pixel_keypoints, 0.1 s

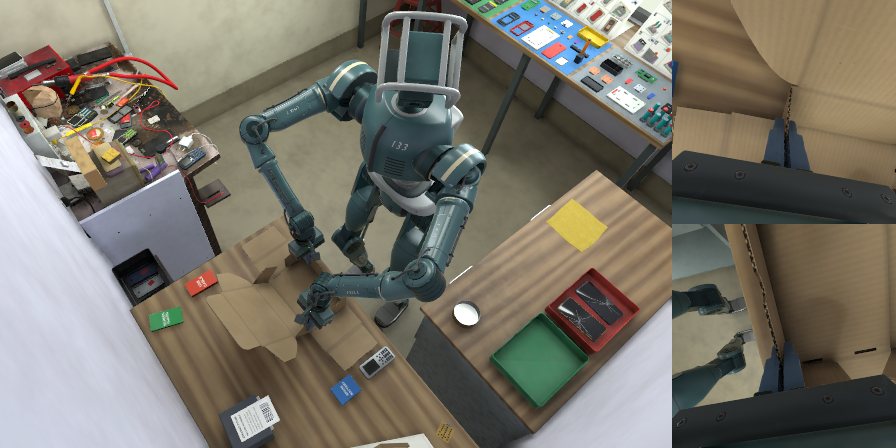R -87 118 1627, 8 60 80, -78 54 -33, 3. L -83 309 1488, -24 67 71, -63 -66 41, 3. Base. Camera 1503, 2 -52 -86

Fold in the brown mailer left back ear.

R469523499474552497470555499 L489608516474637511479649509 B500500500
